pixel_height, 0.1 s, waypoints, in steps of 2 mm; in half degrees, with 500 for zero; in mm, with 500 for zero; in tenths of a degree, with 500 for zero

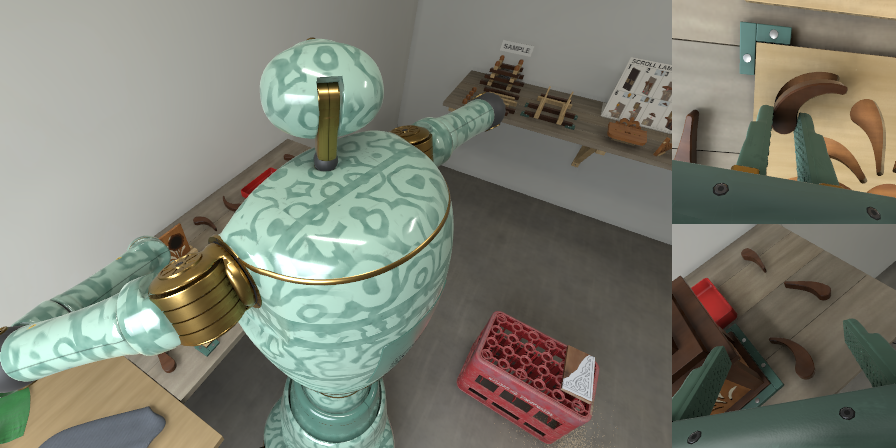R 65 705 978, -41 57 71, 88 6 47, 98. L -401 816 512, -7 100 5, 63 0 78, 20. Base. Camera 1667, 2 71 71, 100 -3 0

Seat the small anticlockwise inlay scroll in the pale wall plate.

R347165480501500499501 L171301425500499500490 B500500500
